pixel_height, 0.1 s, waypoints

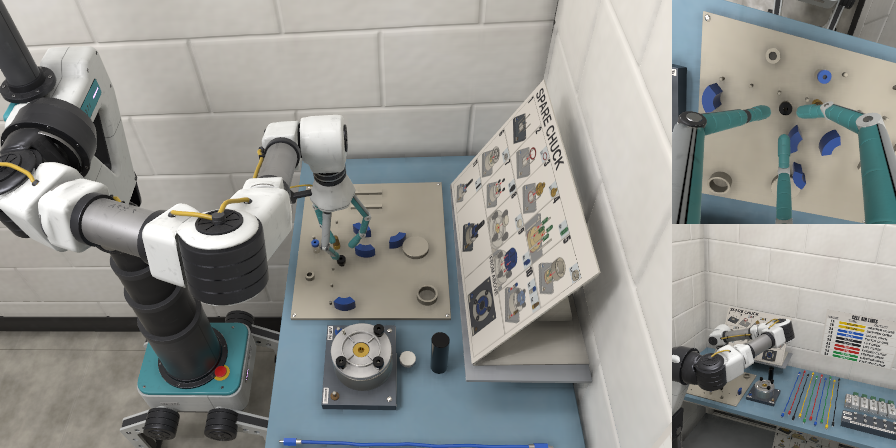R -86 1007 793, 0 100 -1, 34 1 94, 35, tips 0 -24 199, 21 12 199, -20 12 200. Base. Camera 1073, -7 76 64, 100 9 0

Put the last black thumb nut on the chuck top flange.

R339246062500500500499t500501500i499500500m500500499
